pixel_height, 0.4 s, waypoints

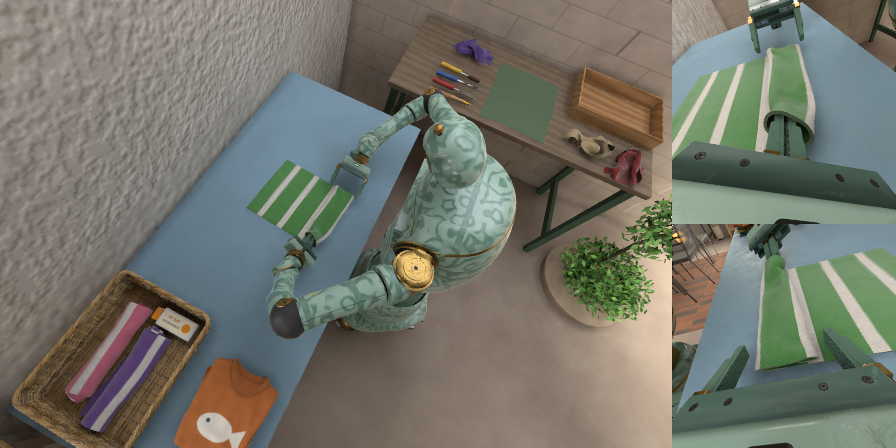R 164 1108 682, -43 50 -75, -87 -2 48, 105. L 42 1115 472, 39 45 81, 69 44 -58, 3. Base. Camera 1148, 11 90 43, 99 -12 0

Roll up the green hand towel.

R342191022499501499500 L310236033500500500503 B500500500
